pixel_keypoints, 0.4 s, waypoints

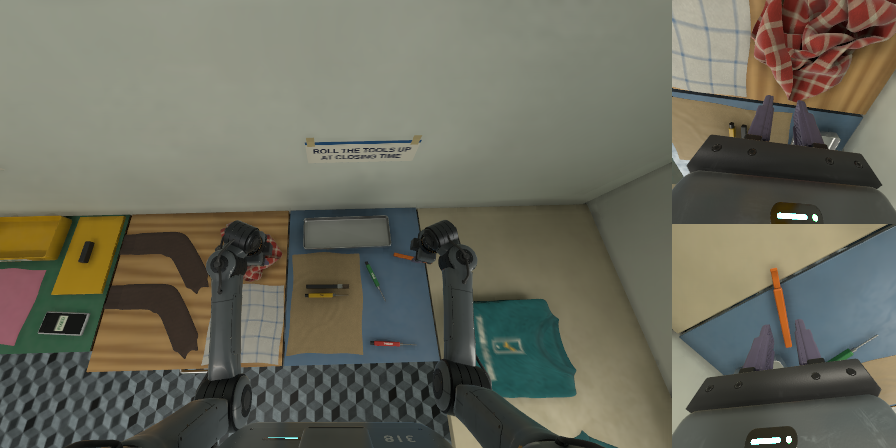R 284 107 869, 0 37 93, -22 91 -36, 32. L -237 108 821, 0 36 93, 0 -93 36, 30. Base. Head 0 69. Camera 919, 0 -36 -93

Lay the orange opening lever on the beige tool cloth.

R586535565576539556575559558 L417532500 B500500500
